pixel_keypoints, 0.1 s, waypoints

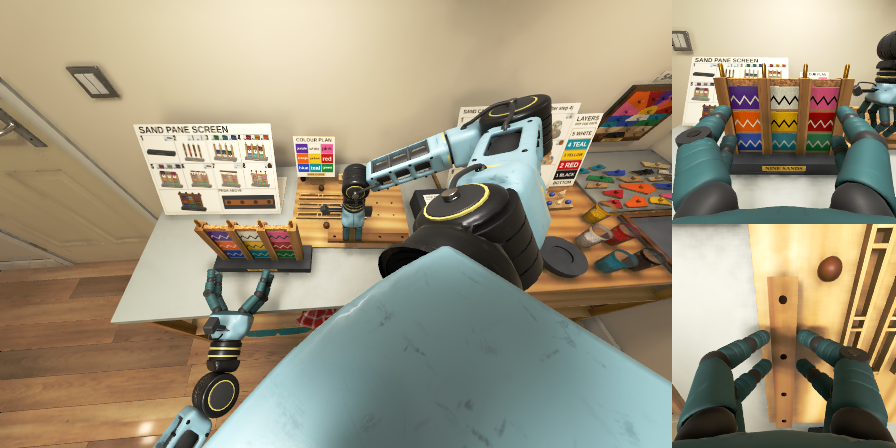R 48 26 721, 0 57 82, 1 -82 57, 28, tips 18 -22 131, 19 22 131, -19 22 131, -19 -22 131. L -224 126 531, 1 -87 50, 100 1 0, 110, tips 19 63 131, 19 -63 131, -19 -63 131, -19 63 131. Base. Head -49 55. Camera 658, 0 -57 -82

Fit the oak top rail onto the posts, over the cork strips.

R515479512514526502513500516t500491500i500509500m500509500r500491500 L393661499431578499380577500i500500500m500500499r500500500 B500499501 E502497
